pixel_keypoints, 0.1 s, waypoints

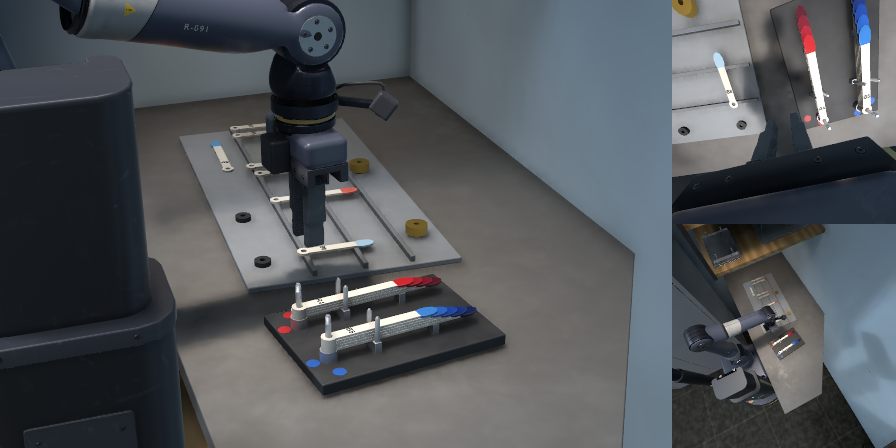R -30 6 1210, 1 90 43, 42 38 -82, 21. Base. Camera 1402, -1 -90 -43

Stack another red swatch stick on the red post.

R455326563452464560466483561
